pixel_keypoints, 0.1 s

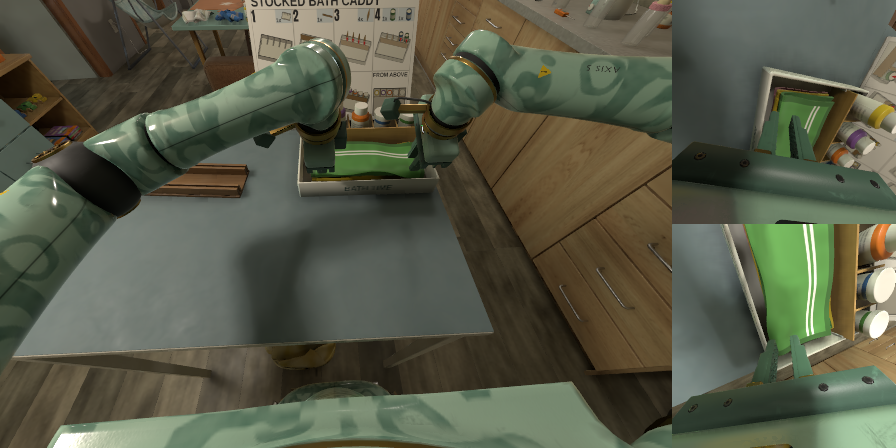R 164 -134 493, -2 22 98, -5 -97 22, 19. L -29 -126 486, -1 20 98, -6 -98 20, 16. Base. Head -4 55. Camera 410, 0 -57 -82

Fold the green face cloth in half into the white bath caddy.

R608335455582414460579383467 L481343454484388467485418460 B500500500 E501500
